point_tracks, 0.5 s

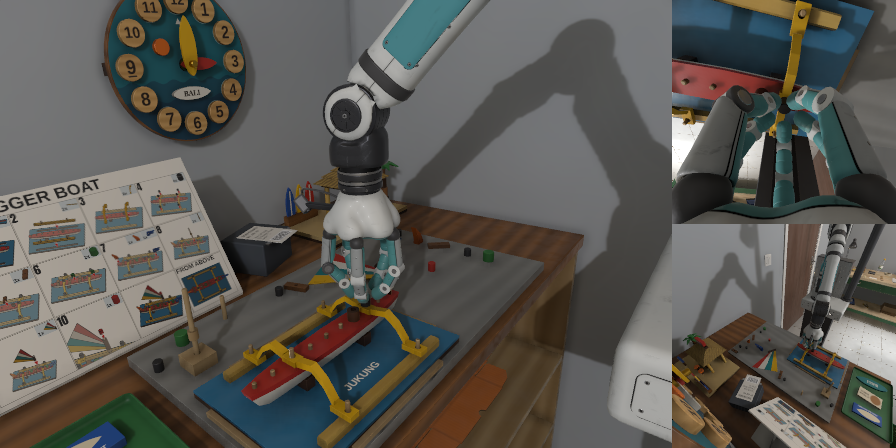R 42 92 658, 6 94 35, 99 -9 8, 22, tips 0 -19 147, 18 -6 147, 12 15 146, -11 15 147, -17 -5 146. Base. Camera 432, -6 -94 -35
0: (360.4, 208.4, 0.616)
1: (349.7, 287.4, 0.656)
2: (377.8, 284.4, 0.659)
3: (0.000, -0.019, 0.147)
4: (0.018, -0.006, 0.147)
5: (0.012, 0.015, 0.146)
6: (-0.011, 0.015, 0.147)
7: (-0.017, -0.005, 0.146)
base: (0.000, 0.000, 0.000)

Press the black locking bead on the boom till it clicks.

0: (360.4, 203.3, 0.614)
1: (352.0, 282.7, 0.654)
2: (375.8, 280.2, 0.657)
3: (0.000, -0.014, 0.147)
4: (0.014, -0.004, 0.147)
5: (0.009, 0.012, 0.146)
6: (-0.008, 0.012, 0.147)
7: (-0.013, -0.004, 0.146)
